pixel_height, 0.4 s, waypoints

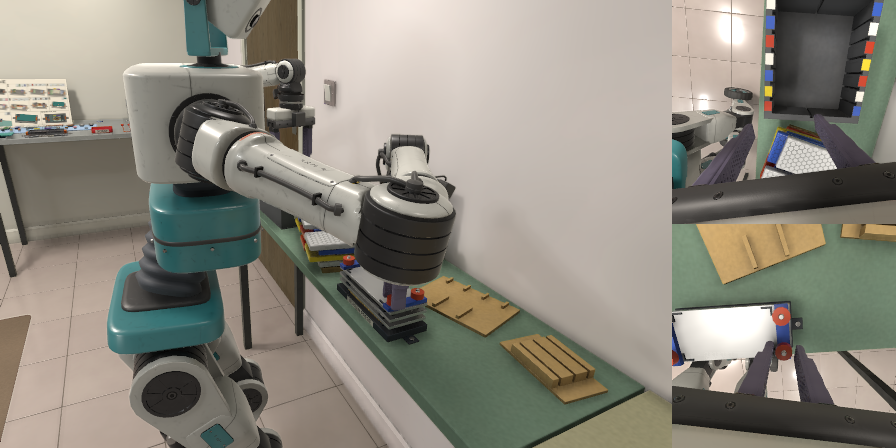R 114 416 695, 0 100 0, 24 0 -97, 32. L -117 323 1230, 0 100 0, 77 0 64, 91. Base. Camera 500, 1 37 93, 100 -2 0

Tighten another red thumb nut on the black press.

R393292091500488500500 B500500500
